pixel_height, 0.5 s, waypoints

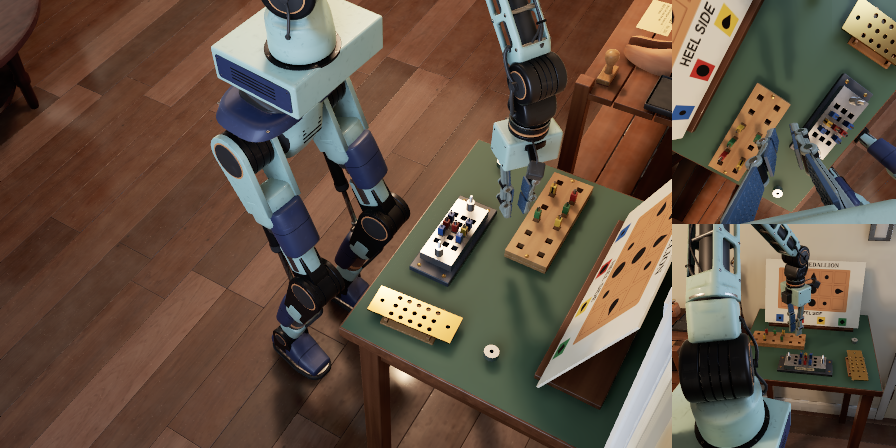R 247 1065 928, 0 100 0, -96 0 -27, 22. Base. Camera 1163, -5 76 64, 100 6 0

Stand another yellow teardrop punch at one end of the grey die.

R558204072499419499500 B500500500
